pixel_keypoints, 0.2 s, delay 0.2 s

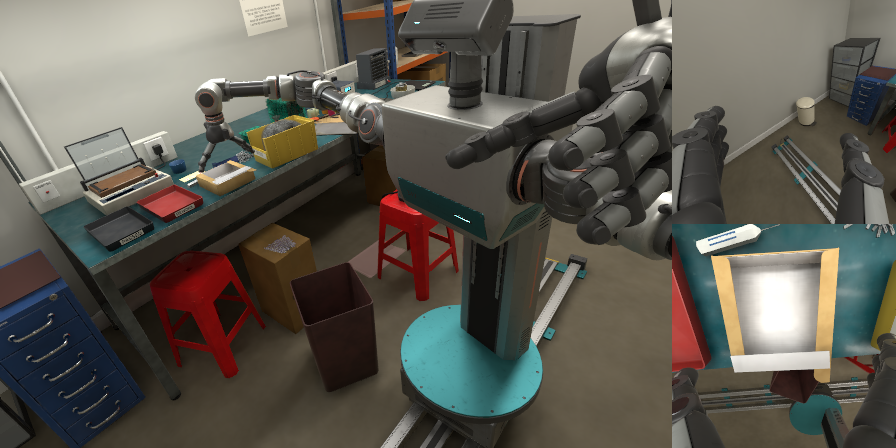R -391 -224 1362, 9 81 58, 69 -47 55, 126, tips 0 -100 127, 23 99 131, 0 99 131, -23 98 131. L 124 -41 265, -86 52 4, -13 -28 95, 126, tips 0 76 145, 23 -74 147, 0 -74 147, -23 -74 147. Base. Camera 1318, -15 -84 -53

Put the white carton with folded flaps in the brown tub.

R377357514368415514403393512t500501500i500500500r500500500 L826276500 B500500500
